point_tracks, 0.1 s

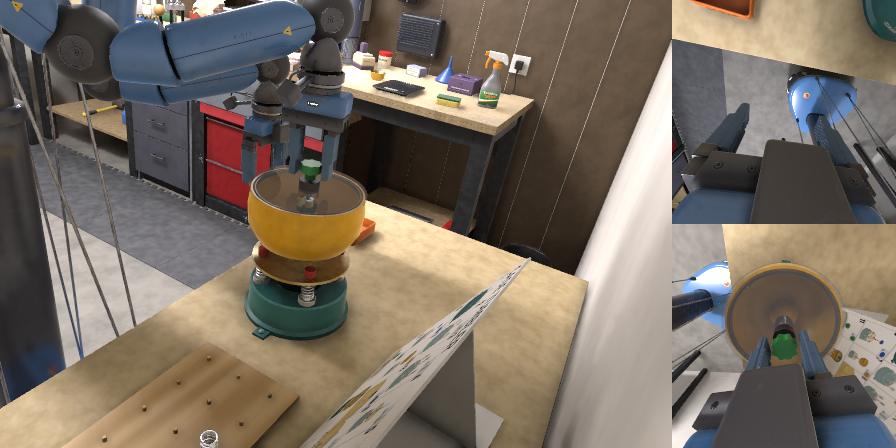R -39 -88 798, -12 88 46, 95 24 -19, 42. L -155 -114 1095, -12 88 47, -51 35 -79, 94. Camera 572, 12 -88 -47
0: (318.2, 90.8, 0.743)
1: (291.5, 162.7, 0.804)
2: (328.7, 171.1, 0.792)
10: (266.8, 116.0, 1.038)
11: (246.3, 177.4, 1.050)
12: (279.2, 163.4, 1.139)

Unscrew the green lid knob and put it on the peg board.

0: (318.5, 91.1, 0.743)
1: (296.8, 160.5, 0.816)
2: (324.0, 173.9, 0.781)
10: (266.9, 116.1, 1.039)
11: (246.4, 177.5, 1.050)
12: (279.3, 163.4, 1.139)
